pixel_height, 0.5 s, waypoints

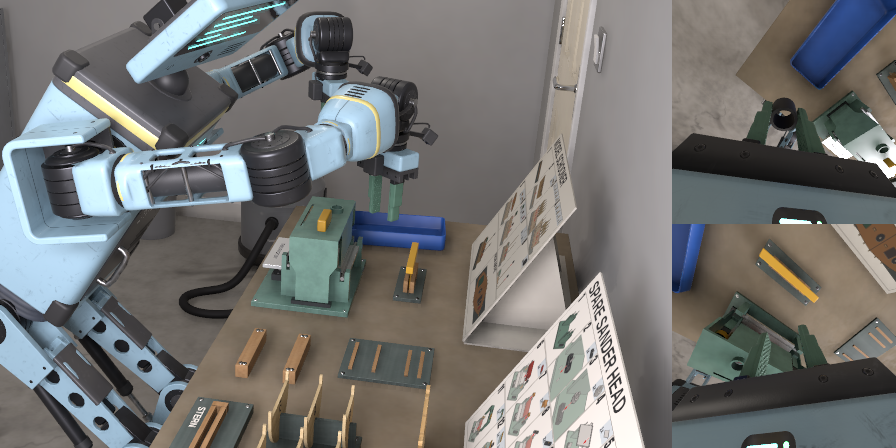R 114 591 1514, -1 100 0, 65 0 -76, 39. L 10 540 1816, 1 100 0, 35 0 -94, 32. Base. Camera 752, 2 38 92, 100 -4 0

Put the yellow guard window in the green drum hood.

R412236101500432499490 L329132211500500500489 B500500500
